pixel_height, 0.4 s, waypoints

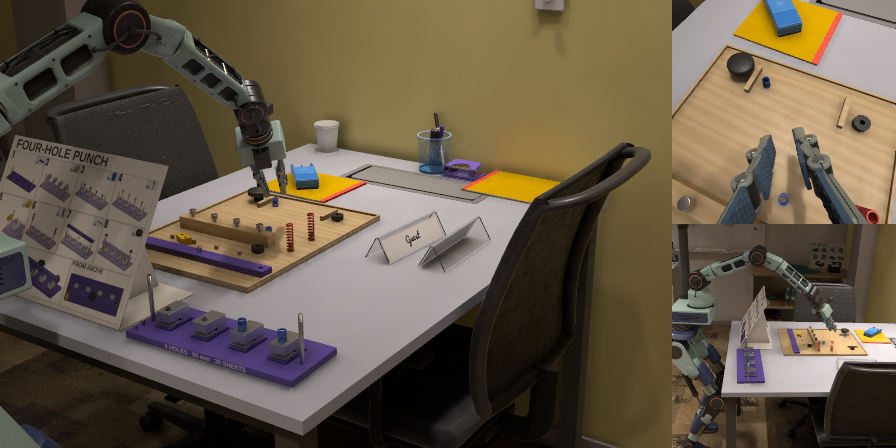R -151 658 2066, 10 80 59, 99 -15 3, 24. Base. Camera 762, -1 34 94, 100 2 0

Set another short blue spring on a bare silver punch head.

R272175086521529515500 B500500500
